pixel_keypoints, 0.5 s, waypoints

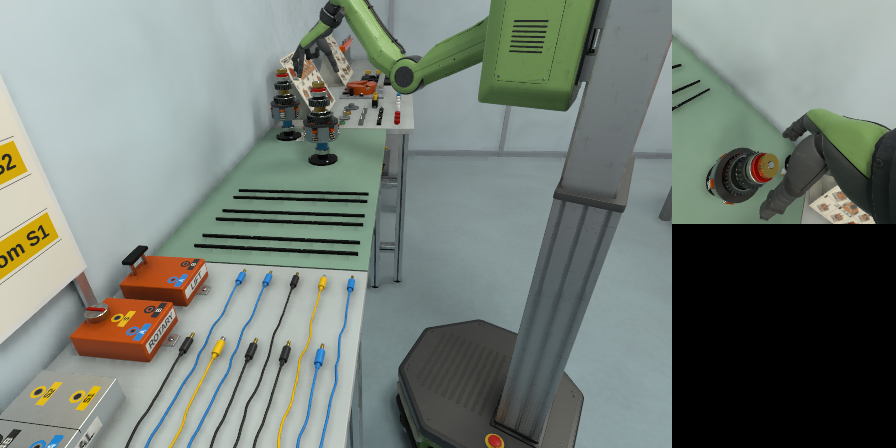R -57 -463 1205, 14 75 65, -98 2 19, 96, tips 15 -12 123, 23 101 126, 6 105 125, -10 40 66. Base. Camera 1303, -4 -86 -51

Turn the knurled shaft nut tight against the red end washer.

R473213503495272508466277501t500519502i501491500m500484500r500500500 B500500500
